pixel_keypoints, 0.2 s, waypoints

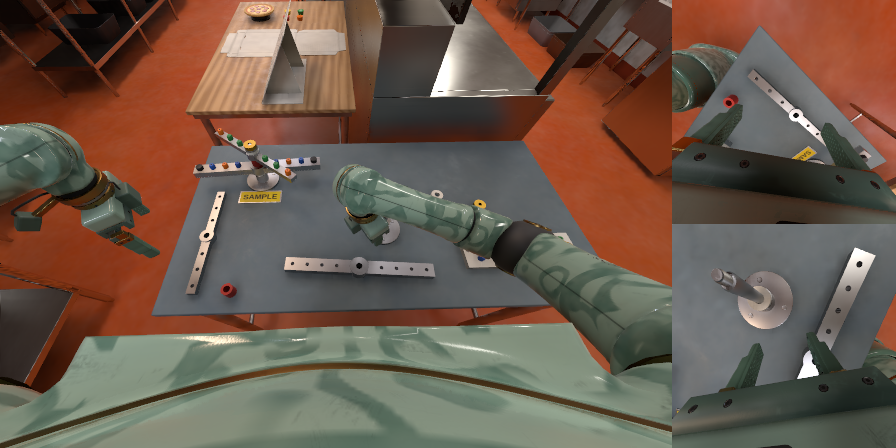R 86 18 595, 22 38 90, 51 74 -44, 62. L -403 13 493, 1 51 86, -52 -73 44, 110. Base. Camera 617, 0 -51 -86

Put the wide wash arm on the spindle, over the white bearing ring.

R523486493521499494534539489 L260456500 B500500500
